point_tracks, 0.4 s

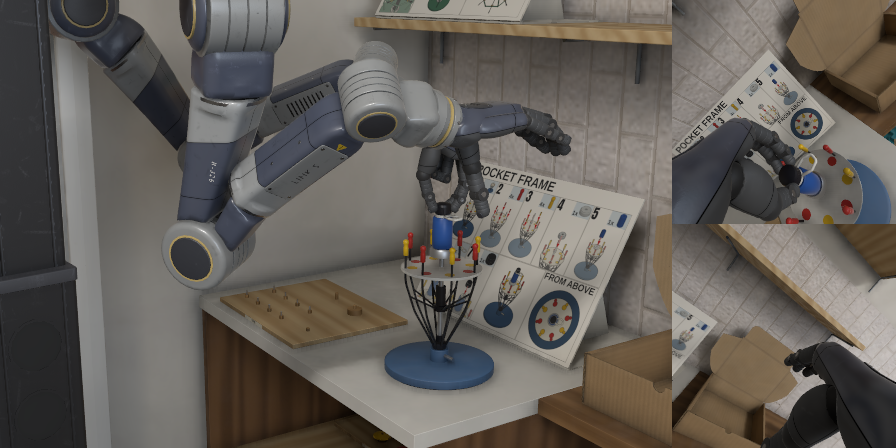R 216 -58 1146, 50 73 47, 72 -65 24, 96, tips 15 -12 123, 21 106 124, 4 106 125, -13 107 122, -28 104 102. L 165 -32 1471, -1 97 24, -92 8 -37, 17, tips 15 -31 124, 24 -63 125, 6 -62 124, -10 -40 59, -21 -40 53. Base. Camera 597, 0 -97 -24
0: (470.7, 96.7, 1.090)
1: (481.6, 206.4, 1.132)
2: (546.1, 144.8, 1.160)
3: (0.015, -0.012, 0.123)
4: (0.021, 0.106, 0.124)
5: (0.004, 0.106, 0.125)
6: (-0.013, 0.107, 0.122)
7: (-0.028, 0.104, 0.102)
10: (444.4, 125.4, 1.443)
11: (431.0, 203.4, 1.465)
12: (452.0, 201.6, 1.478)
13: (0.015, -0.031, 0.124)
14: (0.024, -0.063, 0.125)
15: (0.006, -0.062, 0.124)
16: (-0.010, -0.040, 0.059)
17: (-0.021, -0.040, 0.053)
base: (0.000, 0.000, 0.000)

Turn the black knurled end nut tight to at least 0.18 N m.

0: (470.7, 96.9, 1.090)
1: (481.7, 206.6, 1.132)
2: (546.2, 144.9, 1.160)
10: (443.8, 123.8, 1.443)
11: (435.1, 200.2, 1.477)
12: (448.2, 201.8, 1.466)
13: (0.016, -0.049, 0.118)
14: (0.022, -0.055, 0.122)
15: (0.006, -0.056, 0.121)
16: (-0.010, -0.041, 0.057)
17: (-0.021, -0.041, 0.051)
